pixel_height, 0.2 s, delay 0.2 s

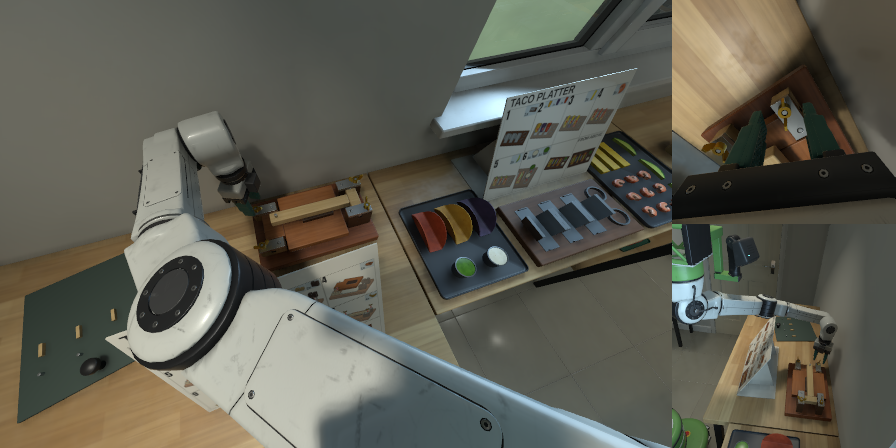R -229 516 325, -1 100 0, 9 0 100, 44. Base. Head -17 63. Camera 619, 0 89 45, 100 0 0

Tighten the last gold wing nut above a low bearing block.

R251202103500500500484 B500500500 E500500
